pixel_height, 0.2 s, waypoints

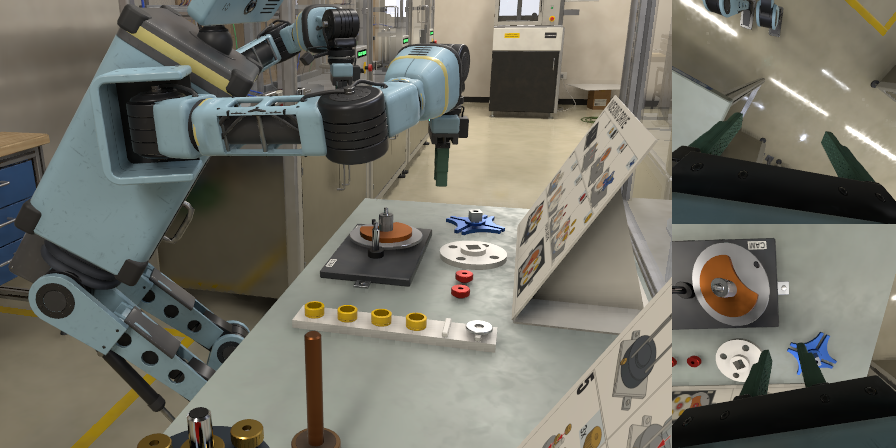R 193 307 1182, -1 100 0, 8 0 100, 36. L 10 247 1582, 0 100 1, -6 -1 100, 110. Base. Camera 422, 0 32 95, 100 1 0

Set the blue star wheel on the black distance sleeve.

R461175111500491499500 L341112176500500500500
